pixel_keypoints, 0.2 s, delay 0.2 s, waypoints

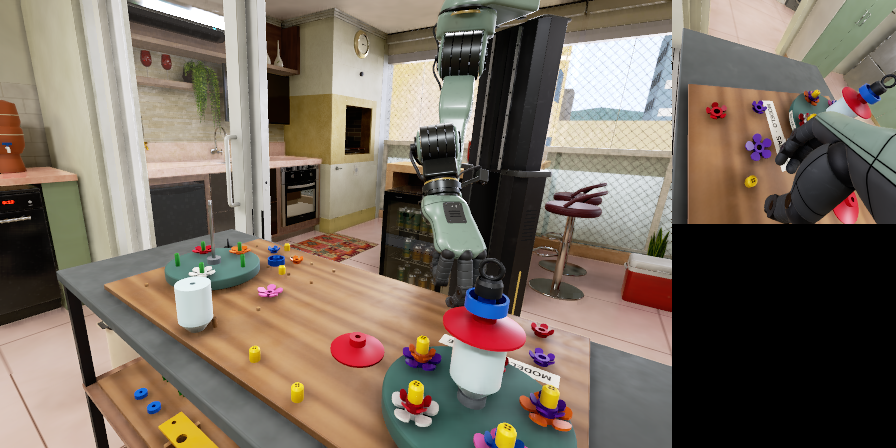R 207 115 603, -5 90 43, 12 44 -89, 41, tips 19 26 149, 30 86 150, 8 86 149, -13 48 80. Base. Camera 345, 3 -96 -26

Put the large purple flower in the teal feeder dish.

R670528431637603440663641429t499500500i501500500m500499500r500500500 B500500500
